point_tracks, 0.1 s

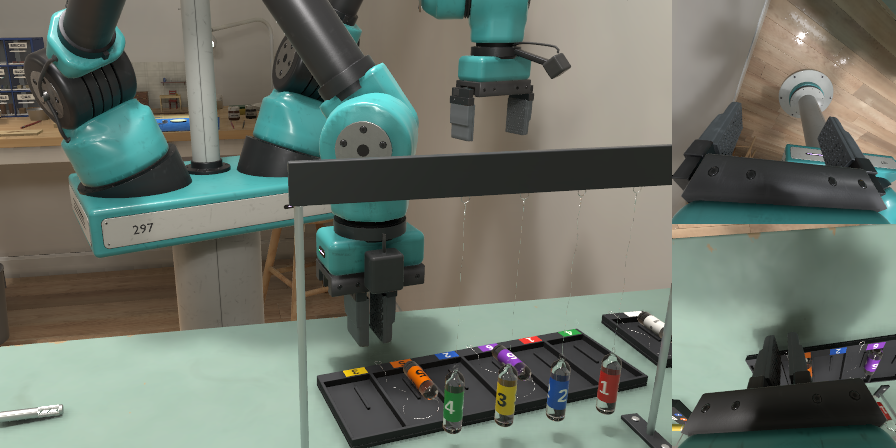R 34 104 627, 1 95 31, 95 -11 29, 13. L 228 -141 911, 1 95 31, -88 15 -45, 94. Camera 329, -1 -95 -31
0: (368.8, 211.9, 0.590)
1: (352.9, 327.5, 0.622)
2: (383.5, 322.5, 0.632)
10: (495.2, 42.6, 0.874)
11: (458.8, 130.6, 0.886)
12: (518.2, 124.3, 0.937)

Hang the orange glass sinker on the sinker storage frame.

0: (368.9, 211.9, 0.590)
1: (352.9, 327.5, 0.622)
2: (383.5, 322.5, 0.632)
